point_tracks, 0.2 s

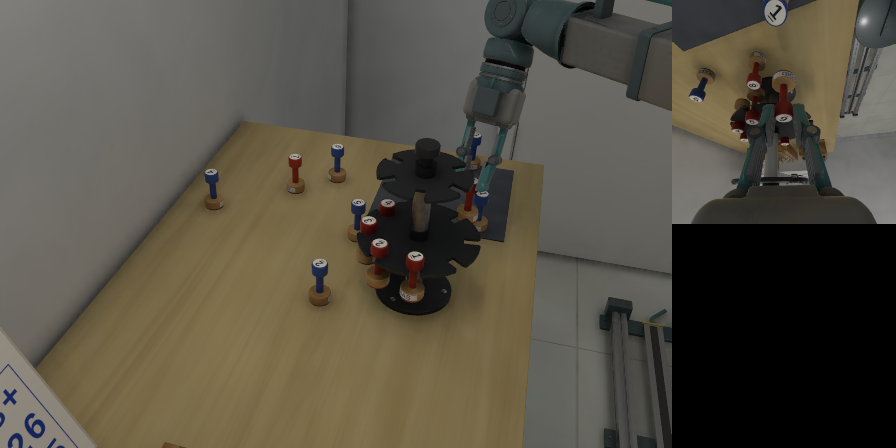R 196 -66 1004, -23 95 23, 86 31 -41, 21. Base. Camera 664, 1 -81 -58
0: (495.5, 94.2, 0.977)
1: (458.4, 172.8, 1.012)
2: (485.4, 180.9, 0.996)
base: (0.000, 0.000, 0.000)

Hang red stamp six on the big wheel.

0: (500.3, 108.5, 0.969)
1: (466.0, 188.1, 1.003)
2: (486.9, 194.5, 0.991)
